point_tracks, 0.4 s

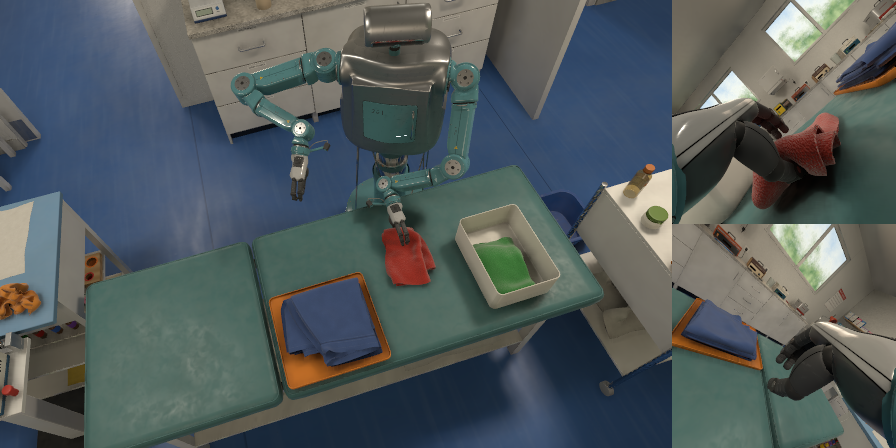R -125 -104 1616, -2 82 57, -22 56 -80, 26, tips 15 27 124, 21 67 126, 4 68 125. L 248 60 1745, 24 94 24, -15 -21 97, 56, tips 15 -11 124, 21 -82 125, 4 -82 125. Base. Camera 2253, -7 -54 -84
0: (298.7, 163.1, 1.547)
1: (301.5, 190.3, 1.634)
2: (297.8, 196.8, 1.597)
3: (0.015, 0.027, 0.124)
4: (0.021, 0.067, 0.126)
5: (0.004, 0.068, 0.125)
10: (393.4, 208.8, 1.716)
11: (397.2, 236.3, 1.782)
12: (403.0, 241.1, 1.708)
13: (0.015, -0.011, 0.124)
14: (0.021, -0.082, 0.125)
15: (0.004, -0.082, 0.125)
base: (0.000, 0.000, 0.000)

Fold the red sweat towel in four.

0: (298.7, 163.1, 1.547)
1: (301.5, 190.3, 1.634)
2: (297.9, 196.8, 1.597)
3: (0.015, 0.026, 0.124)
4: (0.021, 0.067, 0.125)
10: (392.2, 206.2, 1.723)
11: (396.2, 234.1, 1.788)
12: (402.6, 238.5, 1.705)
13: (0.015, -0.005, 0.124)
14: (0.021, -0.088, 0.125)
15: (0.004, -0.089, 0.125)
